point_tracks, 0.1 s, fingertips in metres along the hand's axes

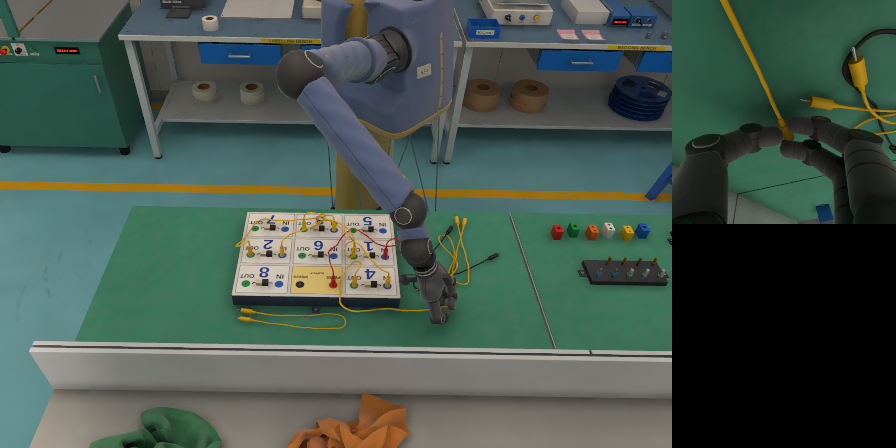R 300 233 1469, 41 66 63, 30 -75 60, 0, tips 0 -12 158, 15 12 160, -15 6 156. Base. Camera 1194, 2 -73 -68
0: (432.7, 282.4, 1.393)
1: (445.0, 311.8, 1.463)
2: (446.3, 305.6, 1.475)
3 thumb: (0.000, -0.012, 0.158)
4 index: (0.015, 0.012, 0.160)
5 middle: (-0.015, 0.006, 0.156)
base: (0.000, 0.000, 0.000)

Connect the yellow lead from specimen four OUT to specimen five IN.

0: (430.5, 264.9, 1.379)
1: (441.0, 296.5, 1.448)
2: (442.2, 290.5, 1.461)
3 thumb: (0.000, -0.004, 0.153)
4 index: (0.015, 0.001, 0.155)
5 middle: (-0.015, 0.006, 0.157)
